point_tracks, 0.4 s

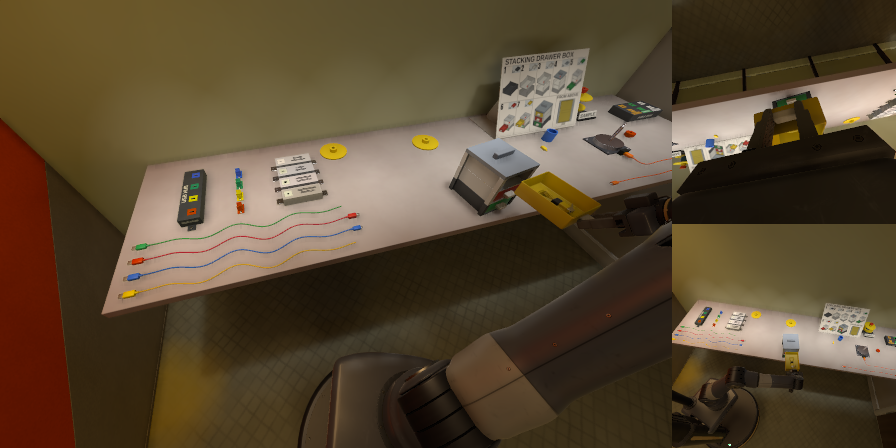R 604 -5 606, -25 10 96, -91 32 -26, 31. Base. Camera 613, 0 -64 -77
0: (664.4, 214.0, 0.490)
1: (595.9, 217.3, 0.613)
2: (582.1, 224.1, 0.599)
base: (0.000, 0.000, 0.000)

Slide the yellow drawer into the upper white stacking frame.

0: (659.2, 212.2, 0.506)
1: (587.6, 218.3, 0.623)
2: (582.8, 221.4, 0.617)
